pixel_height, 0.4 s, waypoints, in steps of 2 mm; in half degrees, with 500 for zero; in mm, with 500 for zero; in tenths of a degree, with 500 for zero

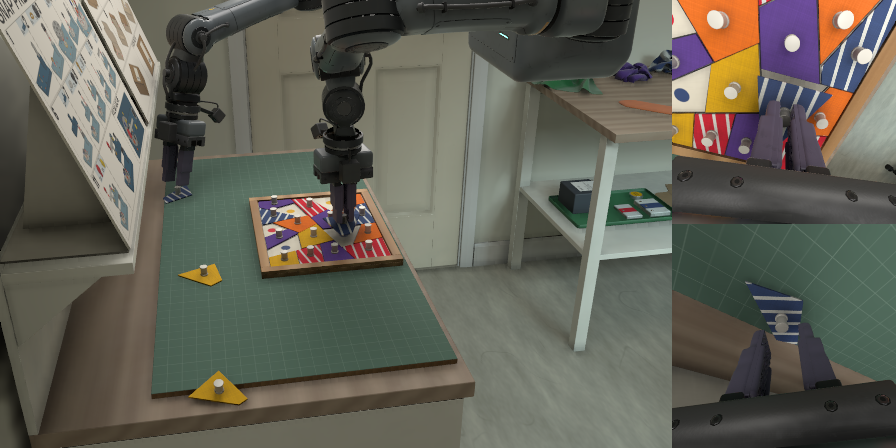R -333 600 1426, -15 96 -22, 82 0 -58, 30. L 8 589 1227, 0 100 0, 95 0 31, 11. Base. Camera 1499, 0 44 90, 100 1 0

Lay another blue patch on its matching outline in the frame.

R176183442501500500500 L343221446500500500489
